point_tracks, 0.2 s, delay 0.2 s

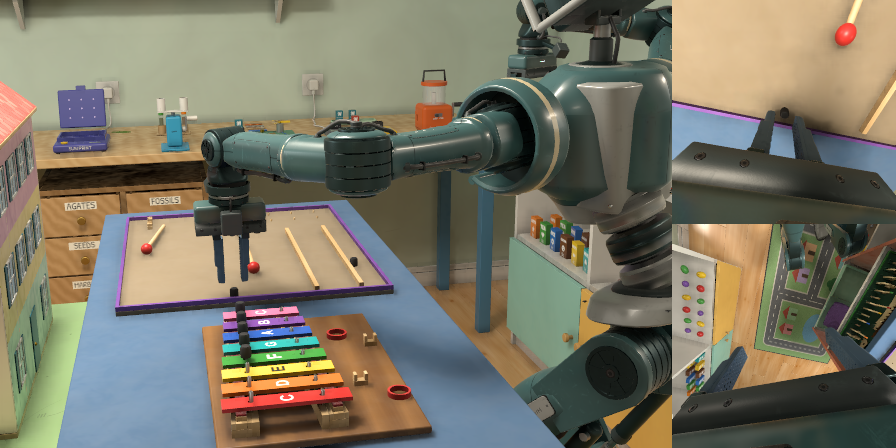R 413 -239 1898, 2 96 26, -74 19 -64, 110. L -167 81 1451, 2 96 27, 98 -7 18, 26. Base. Camera 505, -2 -96 -26
0: (532.0, 53.0, 1.866)
1: (547.8, 107.2, 1.939)
2: (510.7, 113.8, 1.856)
10: (228.0, 201.1, 1.418)
11: (245.8, 271.7, 1.455)
12: (217.5, 273.9, 1.447)
base: (0.000, 0.000, 0.000)

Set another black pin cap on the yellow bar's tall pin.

0: (531.9, 53.0, 1.866)
1: (547.7, 107.2, 1.939)
2: (510.7, 113.8, 1.856)
10: (229.4, 215.1, 1.424)
11: (247.1, 285.0, 1.461)
12: (218.9, 287.3, 1.453)
